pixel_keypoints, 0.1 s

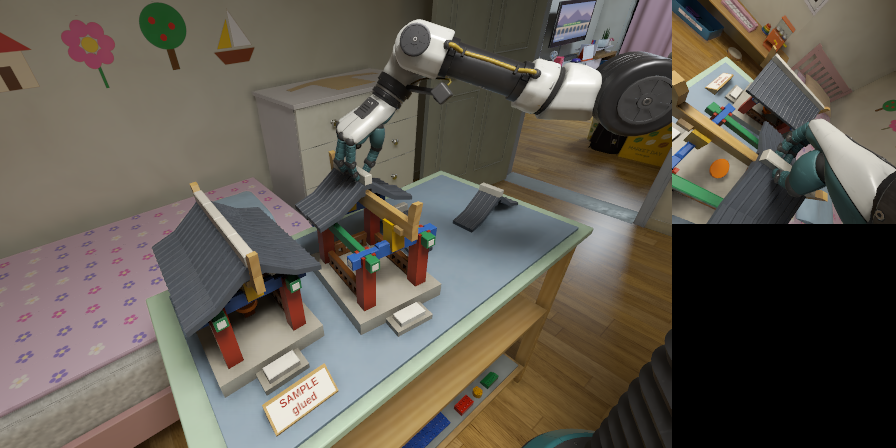R 45 -103 646, -2 74 67, -89 30 -36, 10, tips 15 32 124, 24 57 126, 5 58 125, -10 43 56, -22 42 51. Base. Camera 545, -7 -83 -55

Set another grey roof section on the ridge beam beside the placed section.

R526338505526422502517426508t504525490i497486494m500490495r500500500l500500500 B500500500
